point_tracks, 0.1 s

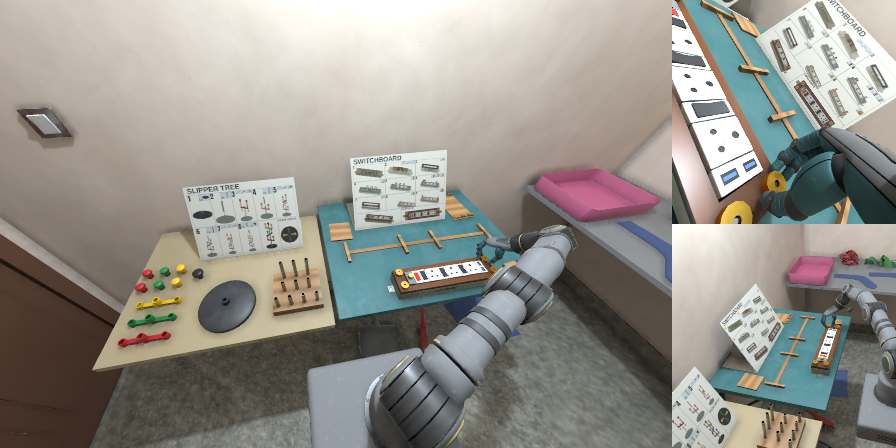R 523 118 785, 0 73 69, -50 -60 63, 21, tips 13 22 105, 20 55 105, 5 56 105. Base. Head -10 44. Camera 695, 0 -72 -69
0: (501.7, 233.0, 0.703)
1: (489.6, 260.9, 0.773)
2: (478.9, 252.8, 0.798)
3: (0.013, 0.022, 0.105)
4: (0.020, 0.055, 0.105)
5: (0.005, 0.056, 0.105)
base: (0.000, 0.000, 0.000)
head: (-0.173, 0.766)

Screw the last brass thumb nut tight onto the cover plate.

0: (501.7, 232.9, 0.703)
1: (488.9, 260.3, 0.774)
2: (479.6, 253.2, 0.797)
3: (0.013, 0.022, 0.104)
4: (0.020, 0.050, 0.105)
5: (0.005, 0.053, 0.105)
